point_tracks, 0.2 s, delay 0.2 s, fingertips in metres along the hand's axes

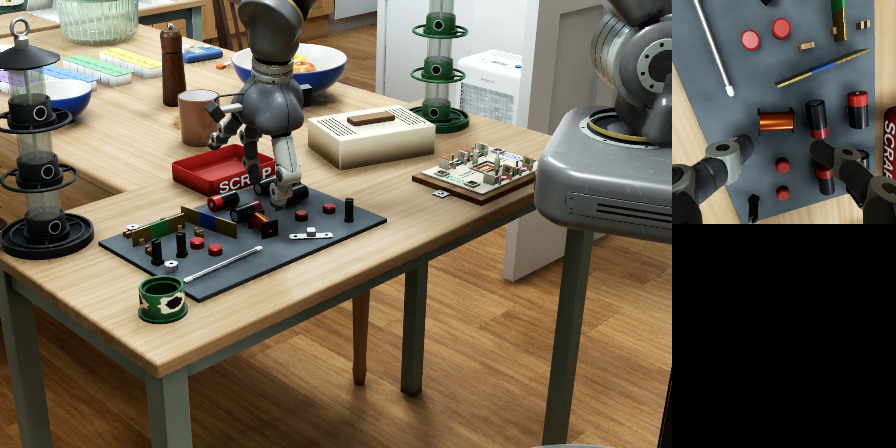R -107 -63 1456, -9 84 53, -50 -50 71, 53, tips 0 -41 176, 30 125 157, 0 35 178, -30 124 157. Base. Camera 1403, 1 -91 -42
0: (268.9, 110.4, 1.392)
1: (275.8, 193.1, 1.430)
2: (254.3, 170.4, 1.482)
3 thumb: (0.000, -0.041, 0.176)
4 index: (0.030, 0.125, 0.157)
5 middle: (0.000, 0.035, 0.178)
6 ring: (-0.030, 0.124, 0.157)
base: (0.000, 0.000, 0.000)

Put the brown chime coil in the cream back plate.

0: (269.0, 113.7, 1.394)
1: (276.0, 196.4, 1.432)
2: (254.1, 173.2, 1.484)
3 thumb: (0.000, -0.040, 0.175)
4 index: (0.030, 0.126, 0.157)
5 middle: (0.000, 0.037, 0.178)
6 ring: (-0.030, 0.126, 0.157)
